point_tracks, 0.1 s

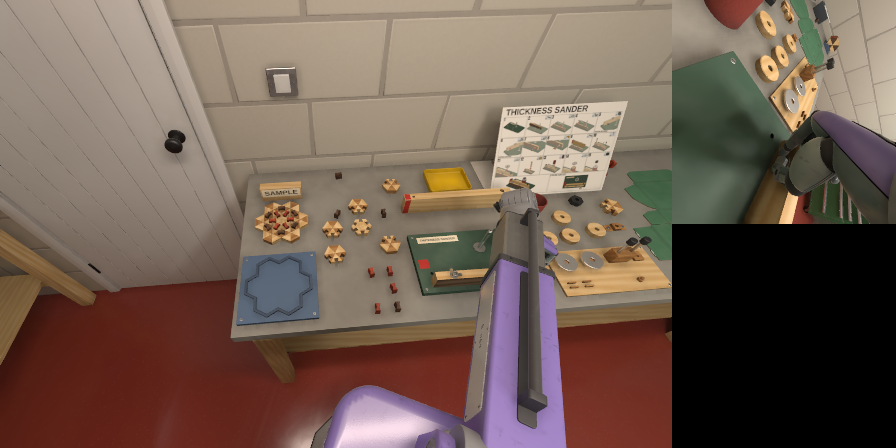R 545 119 888, -7 87 49, 100 3 10, 0, tips 14 36 121, 16 63 122, 7 33 70, -8 29 64, -17 31 57. Base. Camera 826, 0 -60 -80
0: (542.1, 228.3, 0.830)
1: (522.3, 264.4, 0.887)
2: (528.8, 264.5, 0.889)
3: (0.014, 0.036, 0.121)
4: (0.016, 0.063, 0.122)
5: (0.007, 0.033, 0.070)
6: (-0.008, 0.029, 0.064)
7: (-0.017, 0.031, 0.057)
base: (0.000, 0.000, 0.000)

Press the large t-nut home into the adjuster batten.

0: (544.2, 229.3, 0.831)
1: (522.4, 265.1, 0.888)
2: (528.7, 265.4, 0.890)
3: (0.015, 0.040, 0.119)
4: (0.016, 0.060, 0.121)
5: (0.007, 0.032, 0.070)
6: (-0.008, 0.029, 0.063)
